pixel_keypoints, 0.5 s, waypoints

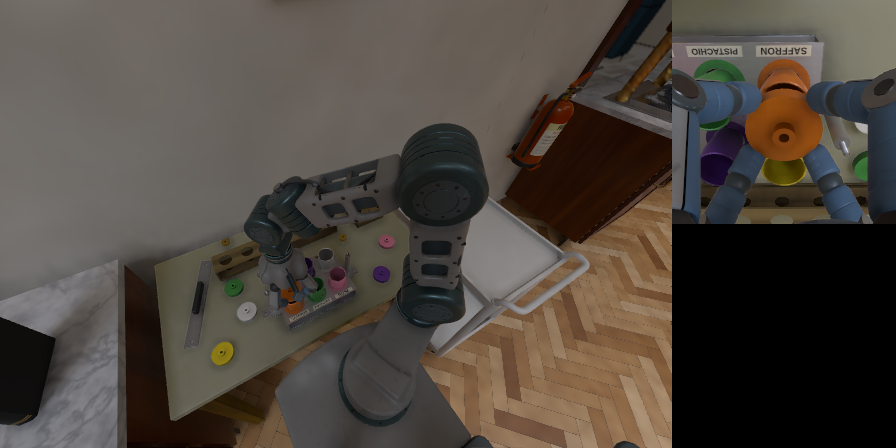R -118 165 657, 0 65 76, -96 -22 19, 51, tips 0 -35 157, 35 0 157, 0 35 157, -35 0 157. Base. Camera 752, 0 -65 -76

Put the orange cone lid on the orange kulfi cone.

R449569546465608542445599537t500506498i488500496m500489497r511500497 B500500500
